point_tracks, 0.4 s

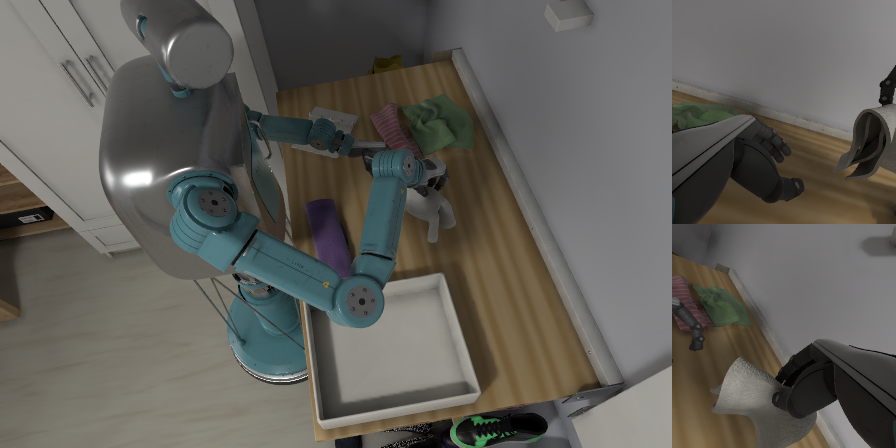R 221 -82 1102, 15 51 85, 82 -55 18, 7, tips 12 38 123, 22 59 124, 5 61 125. L 150 -134 1279, 51 86 2, -84 50 -21, 36, tips 15 -21 124, 21 -72 126, 4 -72 125. Base. Camera 1915, -11 -54 -84
0: (427.6, 157.7, 1.000)
1: (422.0, 191.9, 1.099)
2: (430.8, 185.9, 1.104)
3: (0.012, 0.038, 0.123)
4: (0.022, 0.059, 0.124)
5: (0.005, 0.061, 0.125)
10: (367.0, 138.0, 1.277)
11: (380.4, 179.9, 1.273)
12: (396.7, 170.4, 1.285)
13: (0.015, -0.021, 0.124)
14: (0.021, -0.072, 0.126)
15: (0.004, -0.072, 0.125)
base: (0.000, 0.000, 0.000)

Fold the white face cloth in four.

0: (427.5, 157.6, 1.000)
1: (423.1, 191.1, 1.100)
2: (429.5, 186.7, 1.103)
3: (0.017, 0.052, 0.118)
4: (0.020, 0.050, 0.121)
5: (0.005, 0.054, 0.122)
10: (367.0, 138.0, 1.277)
11: (380.4, 179.8, 1.273)
12: (396.7, 170.3, 1.285)
13: (0.015, -0.021, 0.125)
